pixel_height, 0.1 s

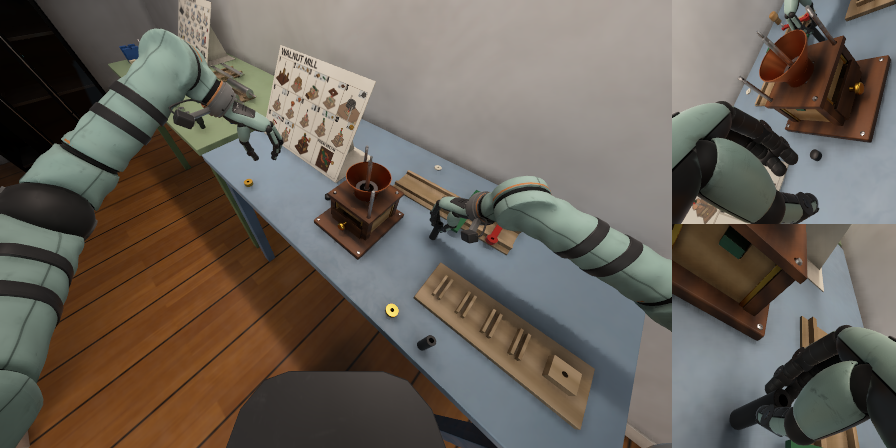R 257 450 331, 1 100 1, -38 0 93, 10, tips 13 29 104, 18 50 105, 3 52 105. L -162 312 428, 0 100 0, -98 0 -17, 27, tips 13 -20 105, 17 -59 106, 3 -59 105. Base. Head 0 43. Camera 513, 0 80 60, 100 0 0

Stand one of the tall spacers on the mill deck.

R437214093500495500490t501511496i499493498m500496498 L263154201500500500501t500499499 B500500500
